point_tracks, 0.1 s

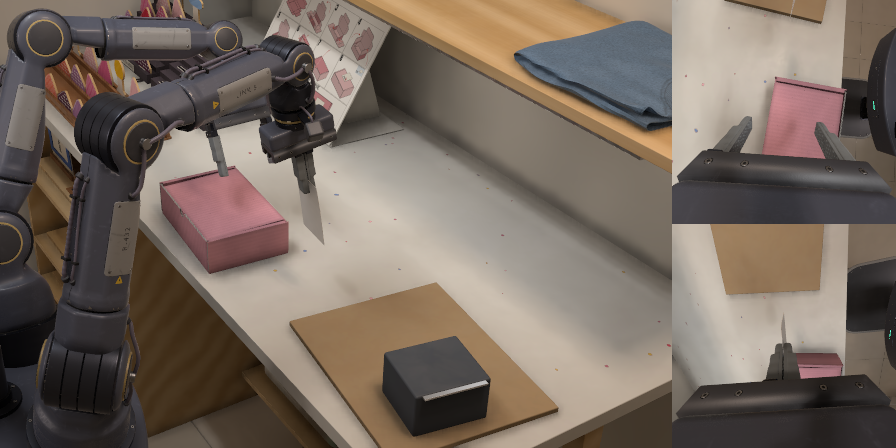R -47 -65 1704, 13 80 58, -87 37 -32, 0. L -160 -110 1906, 21 96 17, -84 27 -48, 90. Base. Camera 1043, 2 -86 -52
0: (294.5, 119.3, 1.634)
1: (311.2, 180.7, 1.708)
2: (300.3, 185.1, 1.701)
10: (231.5, 97.1, 1.885)
11: (219.7, 169.7, 1.879)
12: (273.0, 155.0, 1.932)
base: (0.000, 0.000, 0.000)

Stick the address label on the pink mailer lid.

0: (294.2, 119.1, 1.634)
1: (311.1, 180.5, 1.707)
2: (300.2, 185.0, 1.701)
10: (231.4, 97.0, 1.885)
11: (219.5, 169.6, 1.879)
12: (272.9, 154.9, 1.932)
base: (0.000, 0.052, 0.002)
